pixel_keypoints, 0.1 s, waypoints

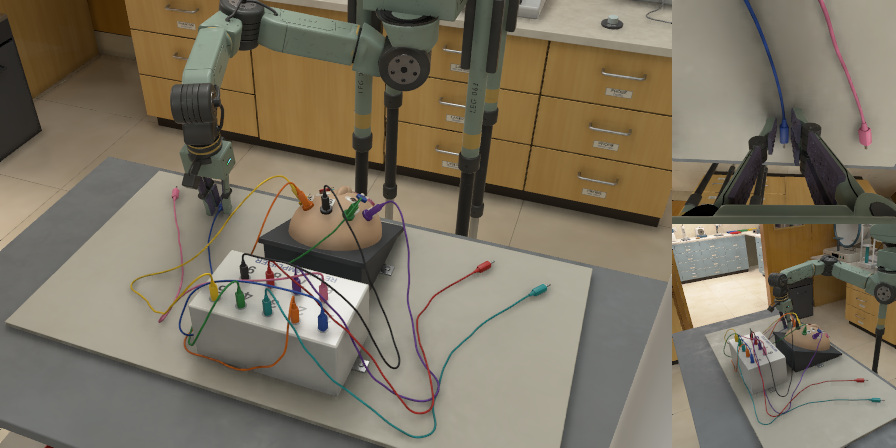R -229 -41 1450, 6 68 73, -95 -18 25, 18. Base. Camera 896, -2 -79 -62

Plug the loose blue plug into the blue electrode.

R372401500388469502379467499 B500500501
